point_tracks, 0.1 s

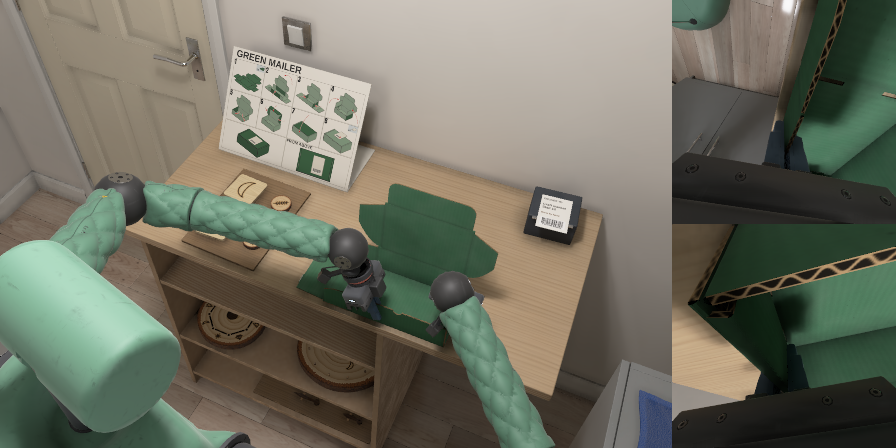R 287 179 1519, 25 19 95, -90 -31 30, 9. L 94 204 1499, 33 73 60, 43 -68 59, 3. Base. Camera 2172, -2 -67 -75
0: (454.6, 295.5, 1.405)
1: (464.7, 302.1, 1.515)
2: (452.6, 297.7, 1.523)
10: (359.7, 276.4, 1.427)
11: (377.9, 308.2, 1.505)
12: (374.0, 315.8, 1.492)
base: (0.000, 0.000, 0.000)

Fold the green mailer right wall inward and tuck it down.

0: (453.7, 298.7, 1.413)
1: (463.5, 305.0, 1.523)
2: (452.0, 300.9, 1.531)
10: (360.0, 276.4, 1.427)
11: (377.8, 308.9, 1.505)
12: (374.3, 315.5, 1.493)
